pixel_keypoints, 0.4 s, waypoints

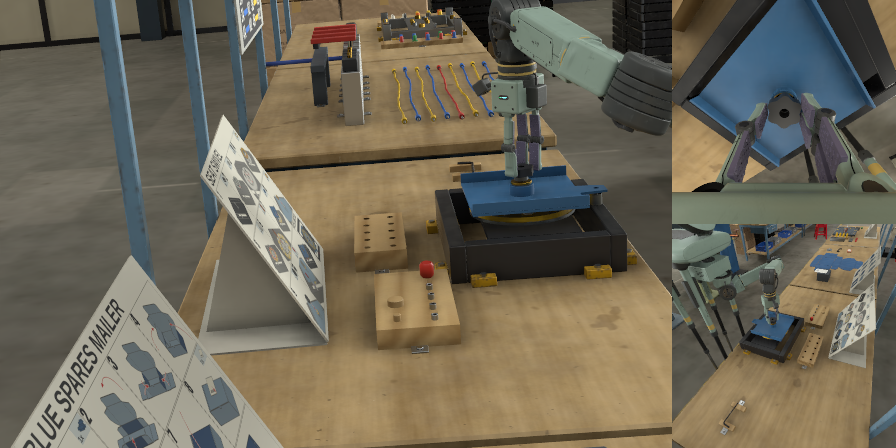R 314 -105 1837, 8 95 30, 67 -28 69, 42. Base. Camera 614, -9 -95 -29

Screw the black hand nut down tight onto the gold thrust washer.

R679304499667408513698406486 B500500500
